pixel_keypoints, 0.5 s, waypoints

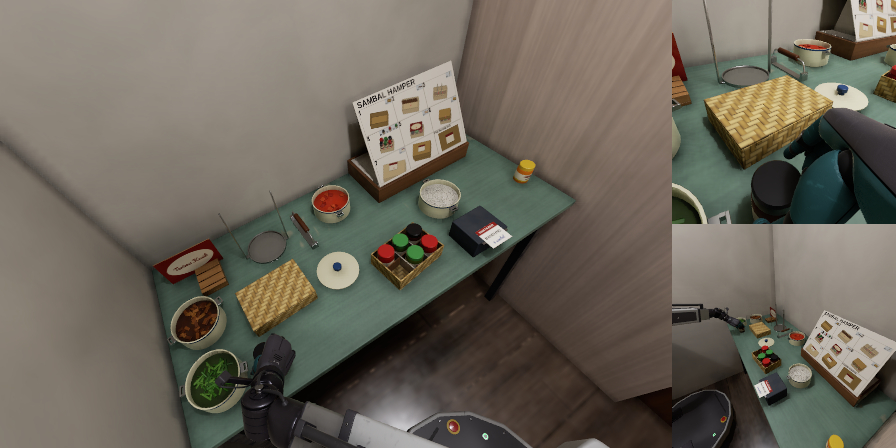R -182 325 767, -41 39 83, 40 -74 55, 40, tips 15 7 122, 15 88 122, 7 36 87, -9 31 78, -18 32 70. Base. Camera 847, -11 -62 -77

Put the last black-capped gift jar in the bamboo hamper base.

R439686500423702505432676495t500507500i500488501m500500500r500500499l501500501 B500500500
